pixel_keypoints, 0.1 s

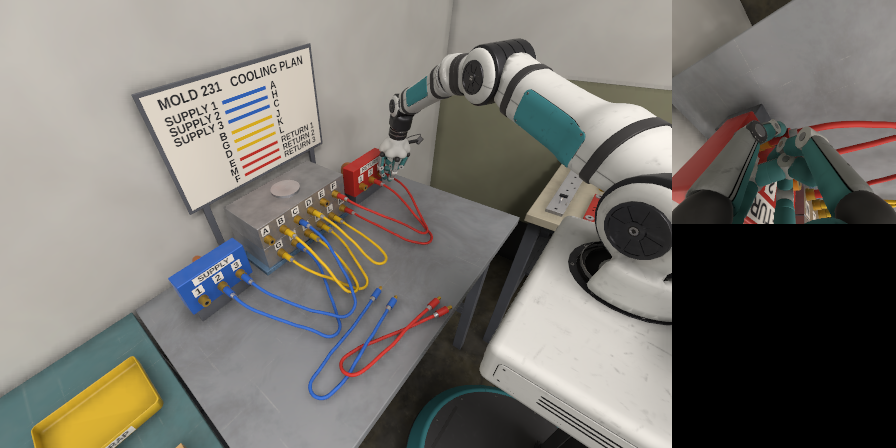R 194 -182 1131, -5 72 70, -50 58 -64, 15, tips 0 -10 147, -15 4 119, 9 17 150, -9 15 150, 21 7 91. Base. Camera 678, -9 -77 -63

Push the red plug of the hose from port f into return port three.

R556379501551420498549424506t500519487i498501497m491481490r510483490l500499503 B500500500
